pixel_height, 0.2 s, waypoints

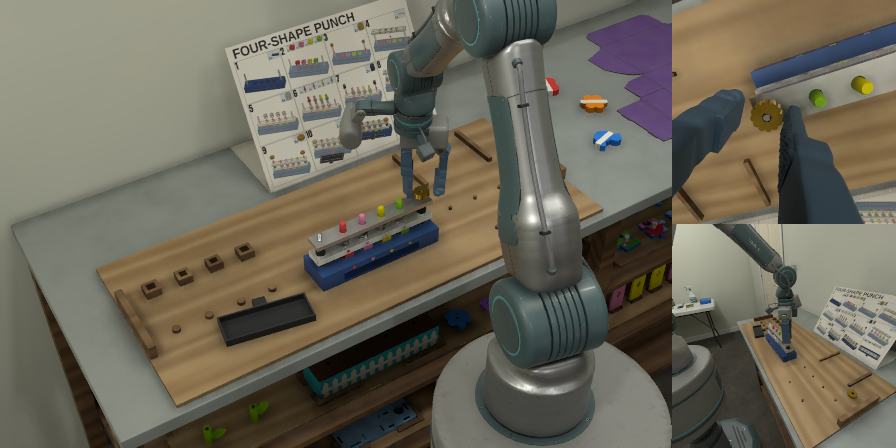R 102 1053 1342, 0 100 0, -100 0 7, 37. Base. Camera 1174, -2 65 76, 100 4 0

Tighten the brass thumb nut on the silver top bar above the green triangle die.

R413190120500440500500 B500500500
